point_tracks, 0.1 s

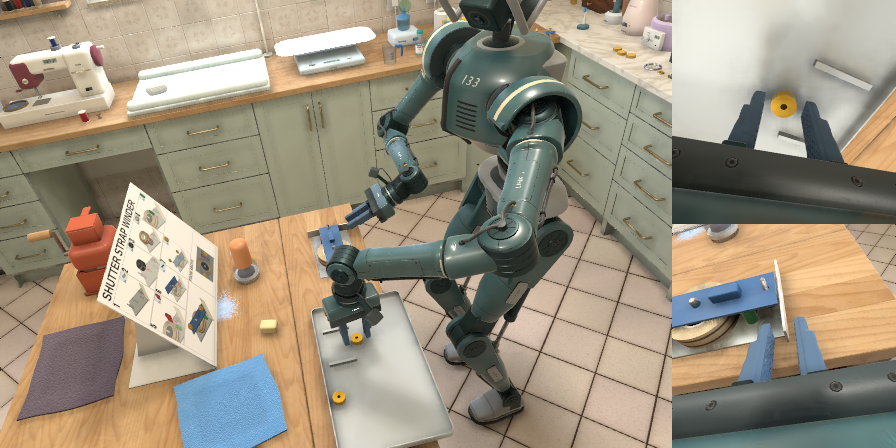R 42 -8 1398, -82 53 22, -18 -59 79, 22. L 44 241 1079, 13 78 61, -93 30 -20, 38. Base. Camera 880, -13 -78 -61
0: (385.8, 196.8, 1.371)
1: (351.6, 224.5, 1.381)
2: (348.6, 215.7, 1.414)
10: (349.3, 295.7, 1.005)
11: (342.8, 338.6, 1.073)
12: (367.7, 329.3, 1.085)
base: (0.000, 0.000, 0.000)

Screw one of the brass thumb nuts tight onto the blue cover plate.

0: (382.3, 198.6, 1.375)
1: (348.2, 226.4, 1.385)
2: (345.3, 217.6, 1.418)
10: (349.8, 298.5, 1.010)
11: (343.3, 341.0, 1.078)
12: (368.0, 331.7, 1.089)
